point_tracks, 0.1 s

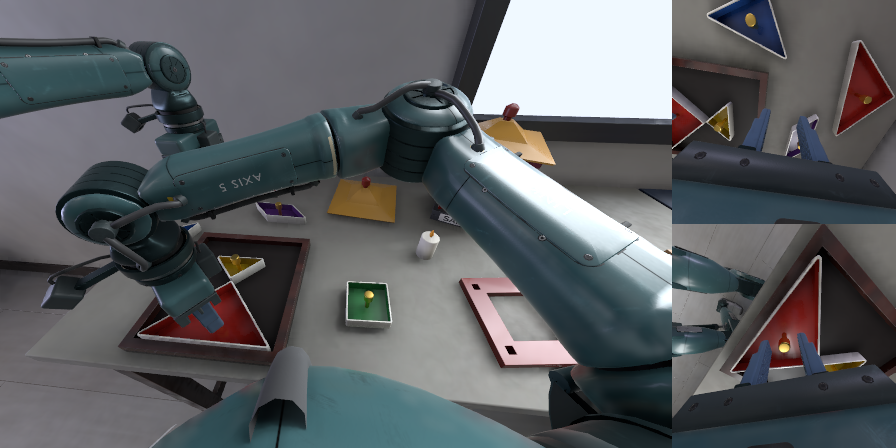R -198 136 344, 0 74 67, -72 -46 51, 38. L -262 -80 476, 1 74 67, 15 -67 73, 38. Base. Head -10 42. Camera 1185, 0 -74 -67
0: (167.1, 262.9, 0.264)
1: (214.4, 324.8, 0.329)
2: (198.4, 299.8, 0.359)
10: (186.2, 127.3, 0.396)
11: (219.1, 178.1, 0.498)
12: (204.0, 193.0, 0.455)
base: (0.000, 0.000, 0.000)
head: (-0.173, 0.732)

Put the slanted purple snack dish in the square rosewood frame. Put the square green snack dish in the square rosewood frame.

0: (160.0, 250.5, 0.250)
1: (210.8, 317.6, 0.316)
2: (194.5, 292.2, 0.345)
10: (187.4, 127.1, 0.396)
11: (220.2, 177.9, 0.498)
12: (205.2, 192.7, 0.456)
